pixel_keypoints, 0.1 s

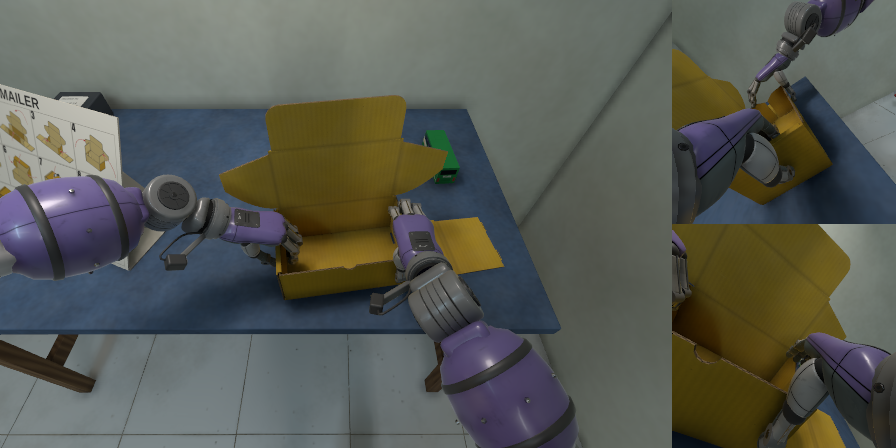R 115 37 621, -1 19 98, -3 -98 19, 96, tips 15 -18 120, 21 111 121, 4 112 122, -12 113 118. L -103 67 616, 21 57 79, -96 26 7, 17, tips 15 -33 124, 21 -66 125, 4 -63 125, -13 -63 122. Base. Head 0 52. Camera 585, 0 -62 -79

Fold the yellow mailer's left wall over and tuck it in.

R574513518561577509557488516t500500500i500499500m501488503r500499500 L419497503437554502453548502t500497500i500503500m500505500r500506500 B500500500
